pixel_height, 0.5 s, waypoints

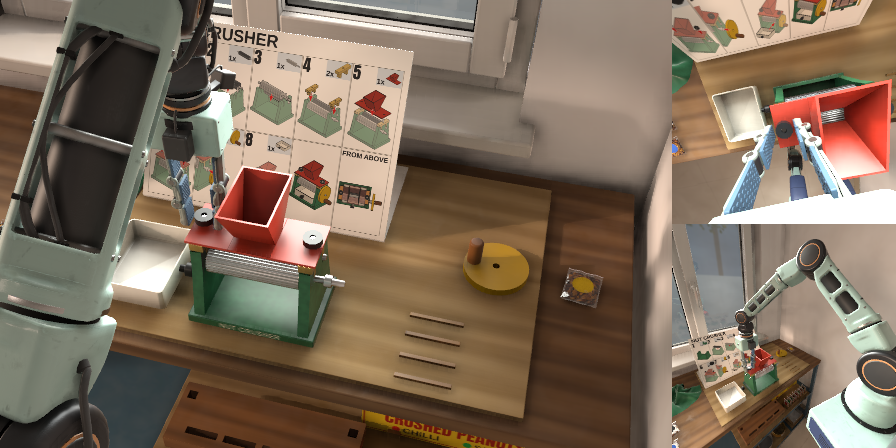R -181 769 816, 0 100 -1, 98 0 -21, 34. Base. Camera 948, 0 70 72, 100 0 0

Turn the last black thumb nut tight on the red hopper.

R202210179500478500488 B500500500
